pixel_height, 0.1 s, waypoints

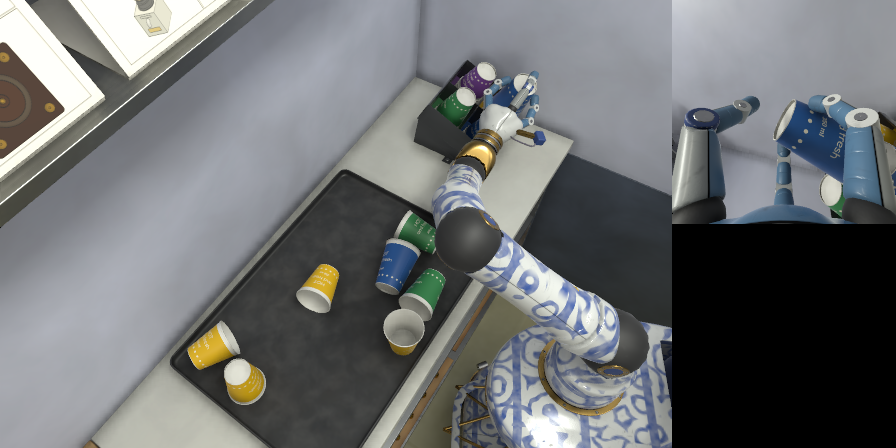R 346 820 888, 58 -18 80, -19 92 34, 64, tips 0 -40 147, 35 20 147, -35 20 147. Base. Camera 1111, -6 83 56, 100 7 0

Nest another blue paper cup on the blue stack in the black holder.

R527089276506488502485t500500500i495499499m504499499 B500500500
